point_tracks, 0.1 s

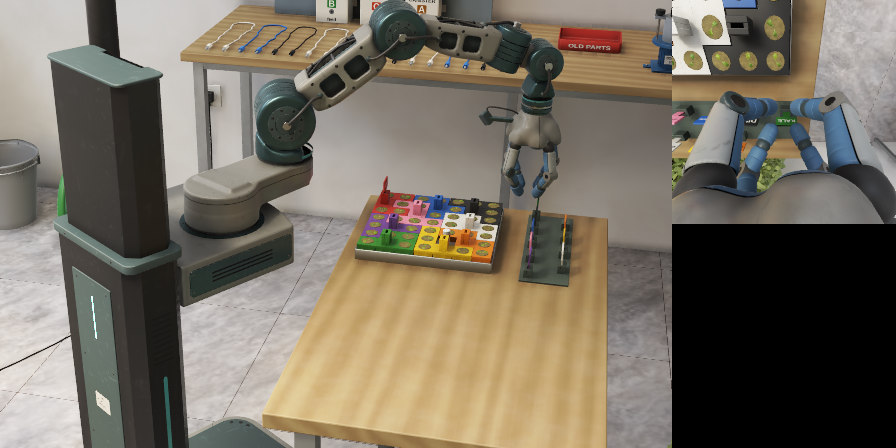R 388 -78 2161, -2 90 43, 85 -22 49, 30, tips 0 -24 158, 24 0 157, 0 24 158, -25 0 158. Base. Camera 1740, 1 -90 -43
0: (533.4, 128.1, 2.110)
1: (518.1, 186.6, 2.149)
2: (536.9, 181.7, 2.174)
3: (0.000, -0.024, 0.158)
4: (0.024, 0.000, 0.157)
5: (0.000, 0.024, 0.158)
6: (-0.025, 0.000, 0.158)
base: (0.000, 0.000, 0.000)

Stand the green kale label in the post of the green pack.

0: (542.4, 129.9, 2.110)
1: (527.7, 188.5, 2.149)
2: (546.3, 183.3, 2.173)
3: (0.000, -0.025, 0.158)
4: (0.024, 0.000, 0.158)
6: (-0.024, 0.000, 0.158)
